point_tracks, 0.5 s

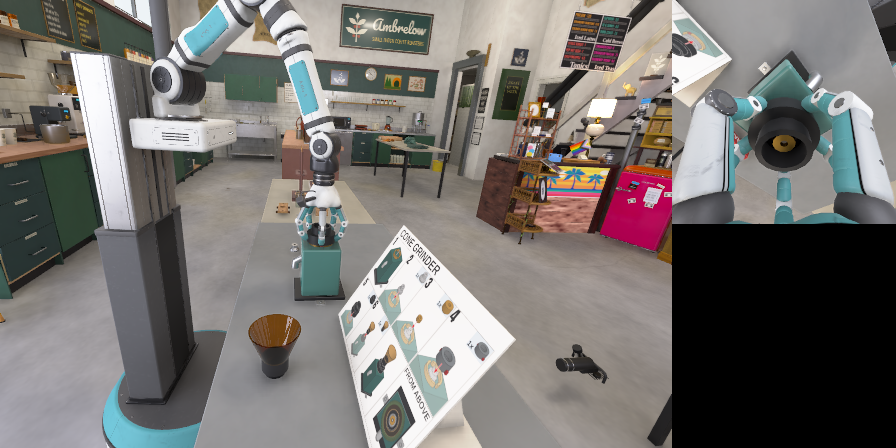R -43 30 912, -6 94 34, -6 -34 94, 75, tips 0 -45 146, 43 -14 146, 26 37 146, -27 37 146, -43 -14 146. Base. Camera 521, 6 -94 -33
0: (322.1, 193.1, 0.871)
1: (320.5, 239.6, 0.867)
2: (319.9, 227.4, 0.956)
3: (0.000, -0.045, 0.146)
4: (0.043, -0.014, 0.146)
5: (0.026, 0.037, 0.146)
6: (-0.027, 0.037, 0.146)
7: (-0.043, -0.014, 0.146)
base: (0.000, 0.000, 0.000)

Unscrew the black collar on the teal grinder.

0: (322.1, 192.9, 0.871)
1: (333.4, 237.6, 0.885)
2: (307.3, 228.7, 0.937)
3: (0.000, -0.046, 0.146)
4: (0.044, -0.014, 0.146)
5: (0.026, 0.038, 0.146)
6: (-0.027, 0.038, 0.146)
7: (-0.044, -0.014, 0.146)
